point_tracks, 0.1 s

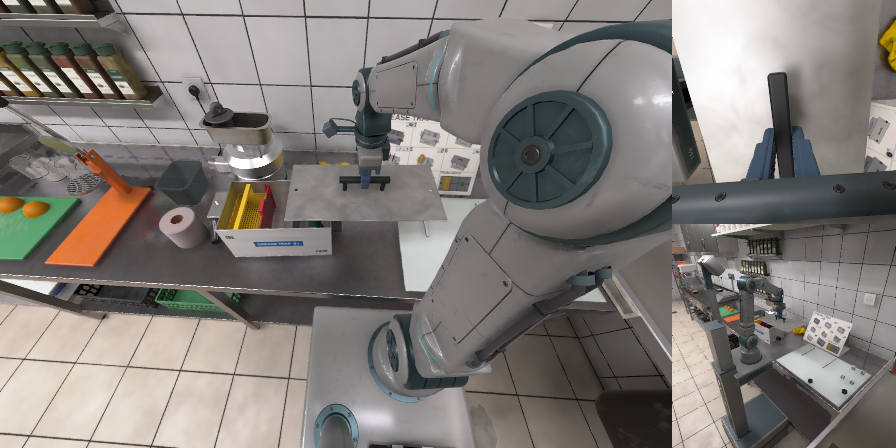R 74 -113 590, 1 56 83, 1 -83 56, 16. Base. Head 3 54. Camera 706, 0 -58 -81
0: (368.8, 139.5, 0.490)
1: (364.0, 184.6, 0.580)
2: (363.2, 174.6, 0.600)
base: (0.000, 0.000, 0.000)
head: (0.051, 0.948)

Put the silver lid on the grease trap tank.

0: (343.8, 134.8, 0.488)
1: (342.5, 178.7, 0.581)
2: (342.3, 173.2, 0.593)
